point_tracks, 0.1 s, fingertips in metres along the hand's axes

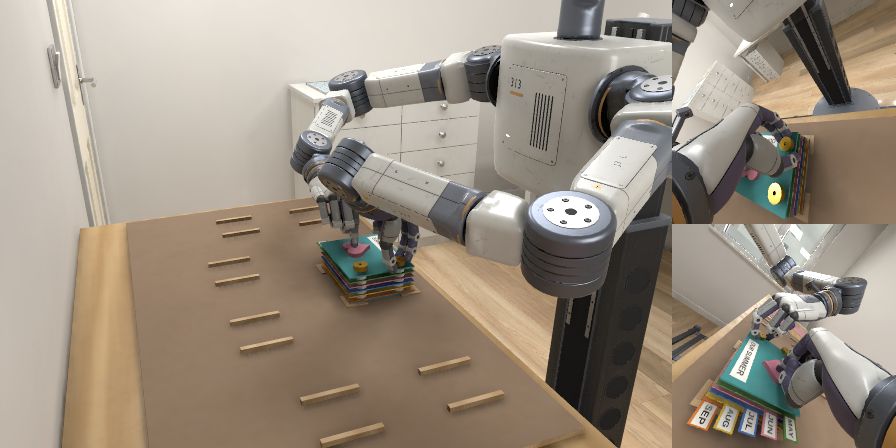R 29 31 1071, 18 98 -11, 28 -16 -95, 0, tips 21 44 81, 17 50 125, 6 43 75, -10 40 66, -22 39 60. L 104 60 1011, 5 90 44, -61 38 -70, 25, tips 20 -26 124, 23 -67 125, 6 -66 124, -10 -40 63, -21 -39 57. Base. Camera 518, -2 -92 -39
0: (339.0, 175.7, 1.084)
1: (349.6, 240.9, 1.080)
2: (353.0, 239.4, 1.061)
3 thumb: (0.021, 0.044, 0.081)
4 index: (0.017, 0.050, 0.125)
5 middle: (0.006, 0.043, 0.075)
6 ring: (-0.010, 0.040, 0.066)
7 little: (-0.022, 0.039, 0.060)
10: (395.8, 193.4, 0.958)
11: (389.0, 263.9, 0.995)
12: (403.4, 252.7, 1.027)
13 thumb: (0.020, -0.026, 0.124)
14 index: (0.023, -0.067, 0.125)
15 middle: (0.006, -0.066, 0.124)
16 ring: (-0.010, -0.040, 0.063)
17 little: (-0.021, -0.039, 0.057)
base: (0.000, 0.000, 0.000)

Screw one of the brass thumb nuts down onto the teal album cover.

0: (338.9, 177.0, 1.085)
1: (349.6, 242.1, 1.082)
2: (353.0, 240.7, 1.063)
4 index: (0.016, 0.055, 0.126)
10: (394.9, 182.5, 0.953)
11: (391.1, 251.7, 0.996)
12: (400.4, 244.2, 1.017)
13 thumb: (0.016, -0.035, 0.122)
14 index: (0.023, -0.066, 0.124)
15 middle: (0.006, -0.066, 0.123)
16 ring: (-0.010, -0.040, 0.064)
17 little: (-0.021, -0.039, 0.058)
